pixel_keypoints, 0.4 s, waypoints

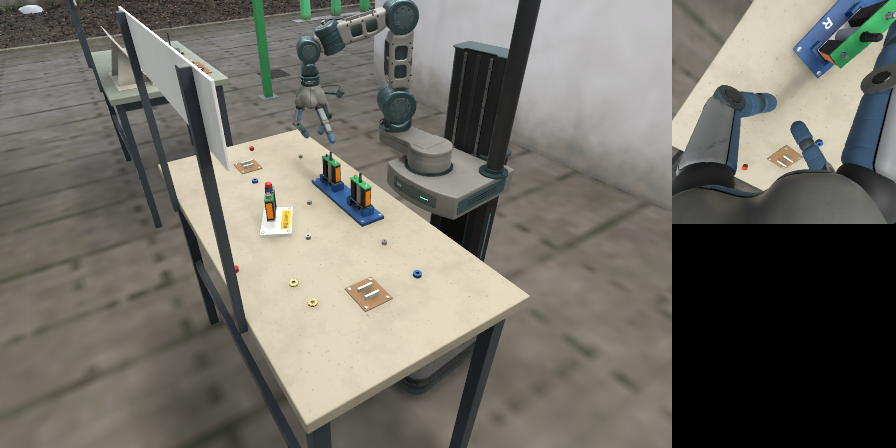R -76 -311 1432, 3 82 58, -85 32 -41, 32, tips 0 -25 157, 124 0 139, 0 25 157, -124 0 138. Base. Camera 732, -2 -81 -58

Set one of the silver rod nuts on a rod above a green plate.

R460324600470368596455375595t500500500i499500500m500500500r500500501 B500500500
